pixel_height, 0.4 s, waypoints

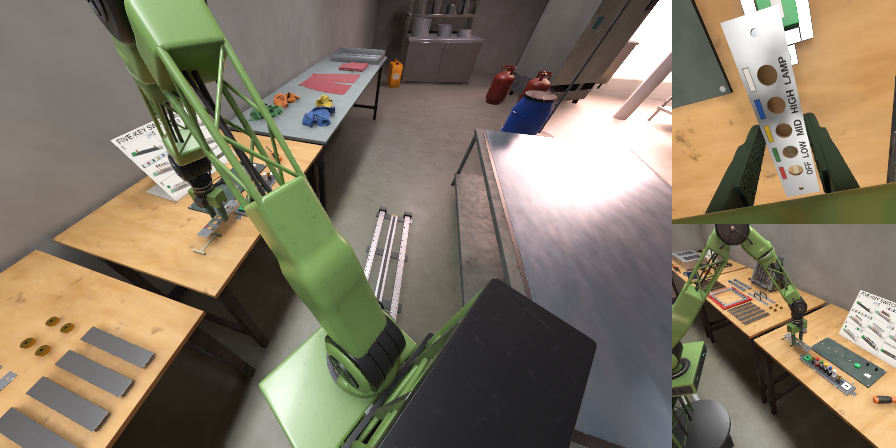R -448 623 604, 0 100 0, 95 0 -30, 43. Base. Camera 676, 0 74 68, 100 0 0

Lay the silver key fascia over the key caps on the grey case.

R243190073500500500491 B500500500
